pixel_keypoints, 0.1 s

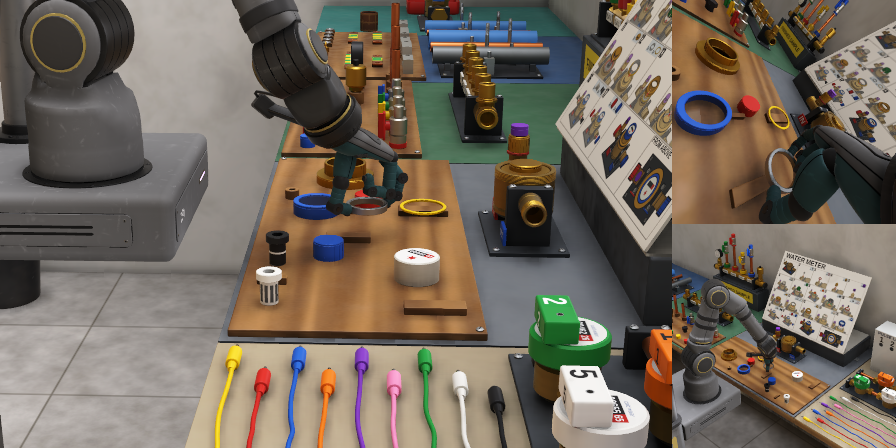R 35 -12 1278, -1 95 33, 85 -17 50, 26, tips 13 13 91, 13 67 91, 5 36 56. Base. Camera 1264, 0 -95 -32

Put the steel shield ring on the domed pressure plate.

R581289501568447502588439499t500504499i500495499m500500498
